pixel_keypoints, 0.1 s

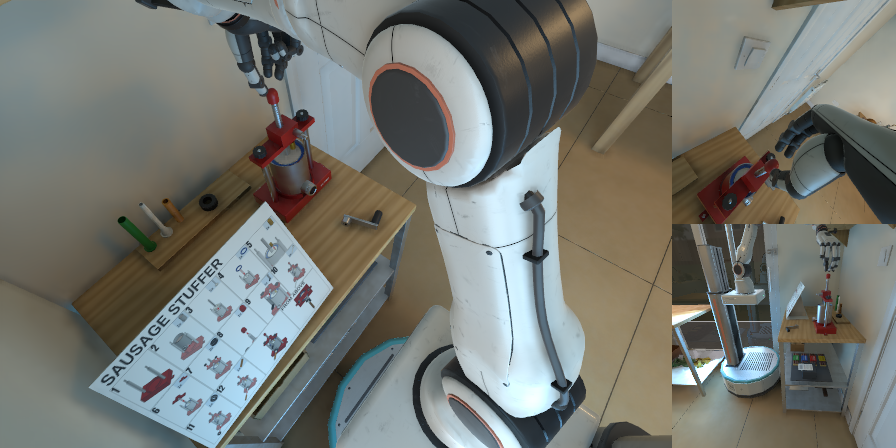R -140 -297 730, 5 51 86, 31 -82 47, 32, tips 21 40 176, 34 93 178, 8 93 178, -14 57 94, -30 55 84. Base. Camera 1614, -5 -51 -86

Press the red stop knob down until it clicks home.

R416192499426295497437267501t499500500i500500500m500500500r500500500l500500500 B500500500
